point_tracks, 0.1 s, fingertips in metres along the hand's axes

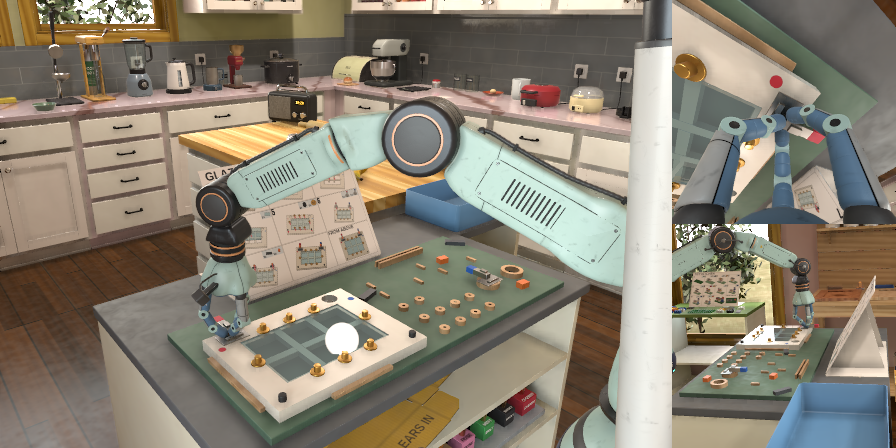R -190 190 1010, -4 92 40, -64 -33 69, 6, tips 0 -6 142, 14 4 145, -12 4 145. Base. Camera 586, 0 -94 -35
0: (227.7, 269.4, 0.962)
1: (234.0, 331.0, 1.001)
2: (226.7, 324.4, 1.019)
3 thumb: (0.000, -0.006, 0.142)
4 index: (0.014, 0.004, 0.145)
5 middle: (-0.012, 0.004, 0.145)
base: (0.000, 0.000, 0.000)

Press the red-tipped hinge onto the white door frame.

0: (227.2, 271.8, 0.965)
1: (233.4, 332.6, 1.005)
2: (227.8, 327.6, 1.019)
3 thumb: (0.000, -0.004, 0.142)
4 index: (0.003, 0.001, 0.141)
5 middle: (-0.001, 0.000, 0.140)
